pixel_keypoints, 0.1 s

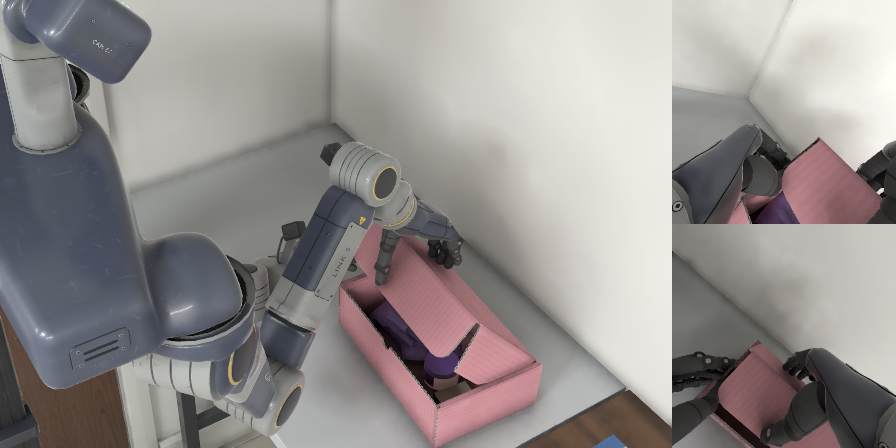R 105 57 1517, -7 79 61, 80 -32 50, 85, tips 15 -4 124, 21 97 125, 4 96 125, -13 96 122, -27 97 106. L 51 38 1589, 91 16 38, 18 68 -71, 0, tips 14 -39 125, 20 -53 126, 4 -52 125, -12 -46 121, -28 -50 109. Base. Camera 1183, 1 -77 -64

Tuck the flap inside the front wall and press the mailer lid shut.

R579456498545573501594542495t500508501i500499500m500500500r500500500l500499500 L459517499534544499532530499t500483494i500513495m500501500r500500500l500500500 B500500500
